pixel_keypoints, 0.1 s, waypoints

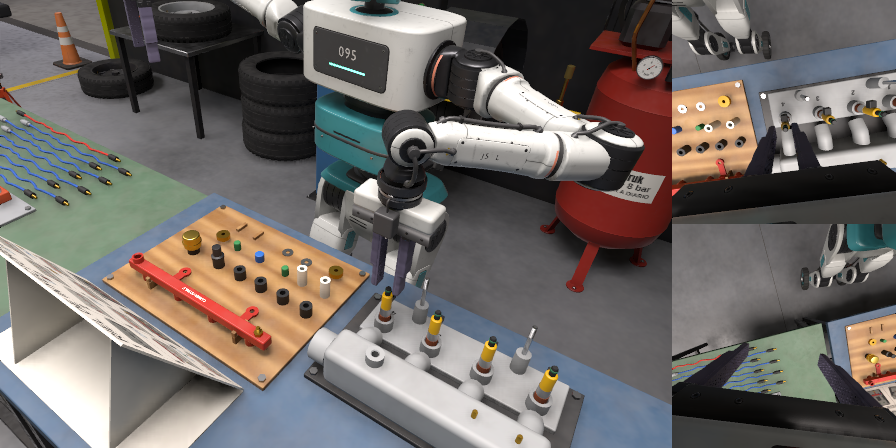R -453 -418 1112, -3 81 59, 54 51 -67, 128. L 86 94 771, -3 80 60, 82 37 -45, 29. Base. Camera 651, 4 -80 -60

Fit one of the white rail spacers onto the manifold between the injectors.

R299156500303226500319250501 L552483499558580499532562499 B500500500
